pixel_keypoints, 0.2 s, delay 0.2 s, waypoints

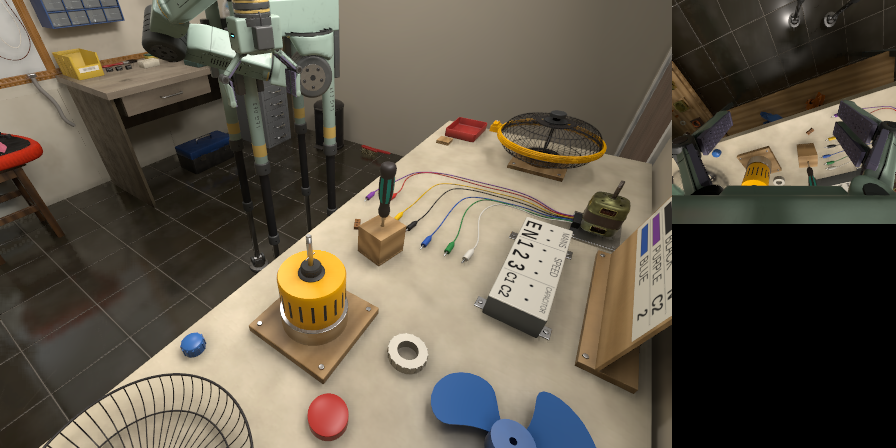R -146 -253 690, 2 79 61, 84 -34 42, 120. Base. Camera 463, -1 -79 -61

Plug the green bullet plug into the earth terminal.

R419215500395324500459305500 B479606456
